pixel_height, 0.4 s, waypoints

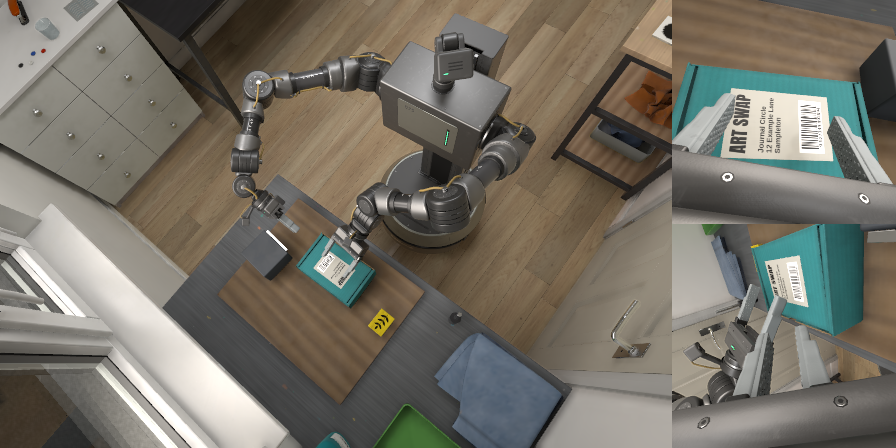R -325 1290 417, 66 53 -54, -43 85 30, 23. L -197 1352 310, -57 59 -57, -70 1 71, 89. Base. Camera 1478, -14 94 31, 99 14 0

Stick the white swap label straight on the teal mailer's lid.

R294227187500501500547 L345246181501500500500 B500500500
